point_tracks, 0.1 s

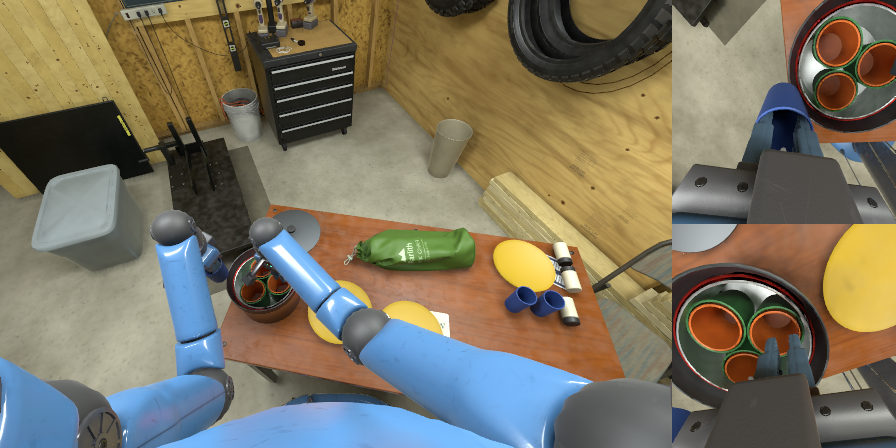R -161 151 845, 0 58 81, 91 33 -23, 13. L -334 110 769, -5 45 89, 89 43 -17, 26. Base. Head 0 54. Camera 927, 0 -59 -81
0: (273.0, 254.4, 0.747)
1: (275.3, 272.5, 0.849)
2: (285.1, 276.6, 0.841)
10: (192.7, 247.2, 0.663)
11: (217.1, 268.2, 0.766)
12: (203.0, 260.4, 0.773)
base: (0.000, 0.000, 0.000)
head: (0.000, 0.942)

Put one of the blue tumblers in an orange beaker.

0: (294.2, 251.8, 0.735)
1: (293.8, 271.1, 0.835)
2: (304.2, 274.6, 0.829)
10: (211.7, 236.7, 0.679)
11: (231.4, 261.7, 0.777)
12: (222.0, 248.8, 0.793)
